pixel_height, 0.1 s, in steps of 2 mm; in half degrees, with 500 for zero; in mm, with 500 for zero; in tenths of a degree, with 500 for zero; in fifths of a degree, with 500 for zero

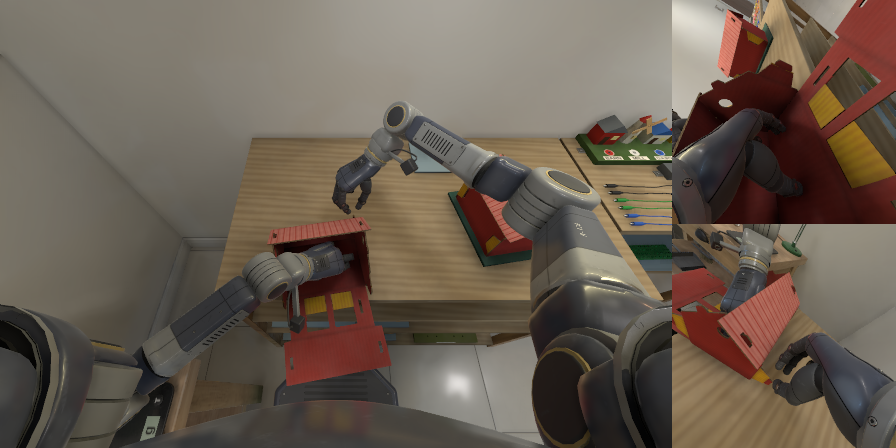R 44 562 406, 3 99 -15, -97 -1 -26, 14, tips 15 32 124, 23 61 125, 6 61 125, -9 40 66, -22 39 60. L -22 643 275, -6 91 41, -97 5 -25, 84, tips 11 5 124, 20 -93 126, 7 -96 126, -10 -40 66, -22 -39 59. Base. Head 0 58. Camera 1510, 0 85 53, 100 0 0

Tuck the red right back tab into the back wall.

R352205474500500500499t500500500i500500500m500500500r500500500l500500500 L324267424498499505501t508496501i505493499m500500500r500500499l500500500 B500500500 E500500
